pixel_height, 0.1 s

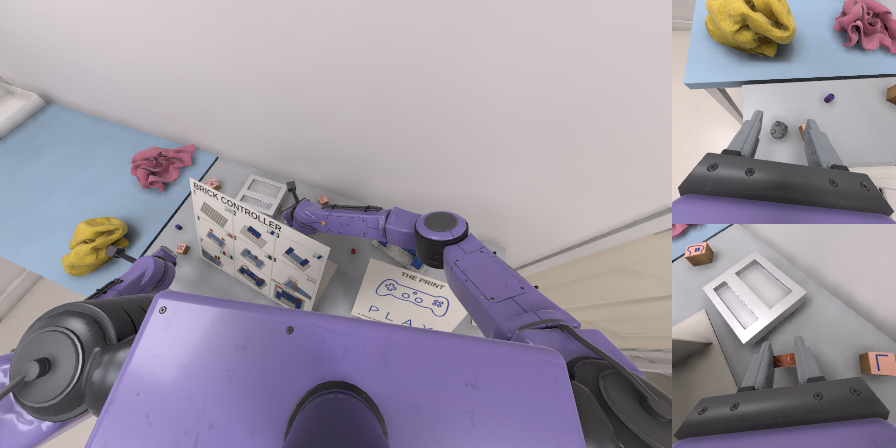R -160 721 411, -42 72 55, 79 0 61, 30. L -538 684 216, -56 72 42, 60 0 80, 58. Base. Head 8 64. Camera 766, 0 90 44, 100 0 0

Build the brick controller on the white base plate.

R302204070497518498490 L156258083
